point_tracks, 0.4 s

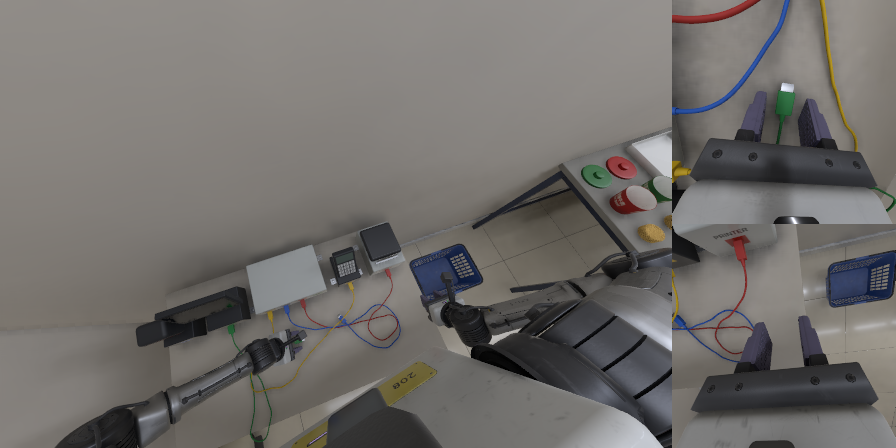R 308 244 725, -14 -4 99, 95 -30 12, 36. L -148 422 806, 41 22 89, 27 90 -35, 42. Camera 925, 0 -36 -93
0: (454.7, 315.0, 0.606)
1: (422.3, 301.3, 0.722)
2: (437.7, 295.4, 0.728)
10: (271.8, 349.9, 0.700)
11: (295.6, 349.7, 0.795)
12: (292.0, 331.3, 0.817)

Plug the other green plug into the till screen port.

0: (454.6, 315.1, 0.606)
1: (422.2, 301.4, 0.722)
2: (437.6, 295.5, 0.728)
10: (271.8, 349.7, 0.702)
11: (294.4, 343.6, 0.805)
12: (293.1, 337.1, 0.812)
